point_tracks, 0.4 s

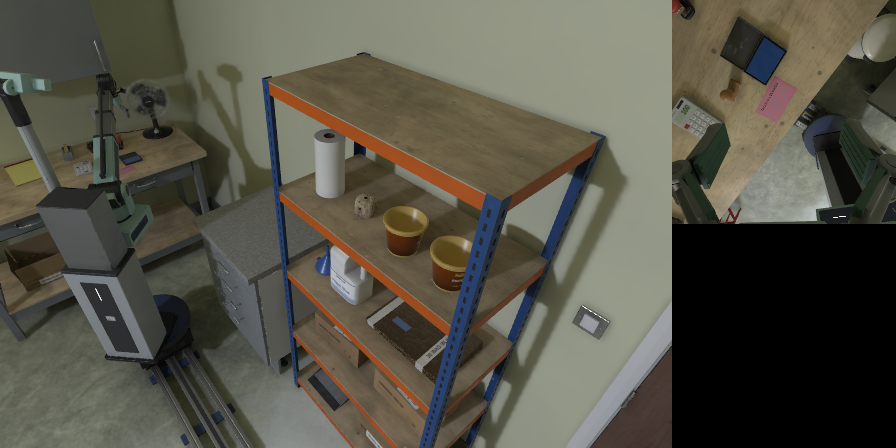R -1269 -632 2509, 2 71 71, 97 17 -19, 96. Base. Camera 1386, 0 -79 -62
0: (111.6, 97.1, 2.424)
1: (111.1, 114.6, 2.520)
2: (128.2, 116.9, 2.498)
base: (0.000, 0.000, 0.000)

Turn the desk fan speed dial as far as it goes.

0: (111.5, 97.1, 2.423)
1: (111.1, 114.6, 2.520)
2: (128.2, 116.9, 2.497)
base: (0.021, 0.021, -0.096)
